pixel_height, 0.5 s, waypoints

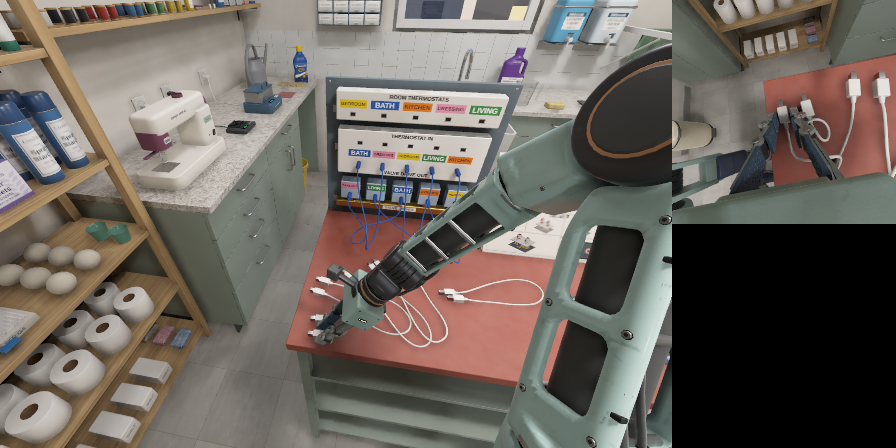R -27 612 345, -53 85 3, 7 1 100, 23. Base. Camera 636, 0 64 77, 100 0 0

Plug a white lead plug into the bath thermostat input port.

R323330021501500500490 B500500500
